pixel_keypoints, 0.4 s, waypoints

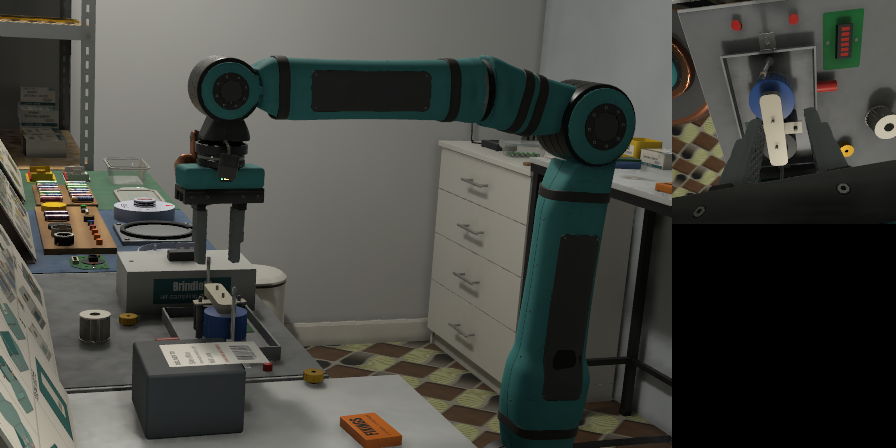R -161 40 1389, -6 98 19, -90 3 -44, 37. Base. Camera 465, 6 -98 -20

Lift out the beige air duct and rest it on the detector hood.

R386443550401566548362567553 B500500500
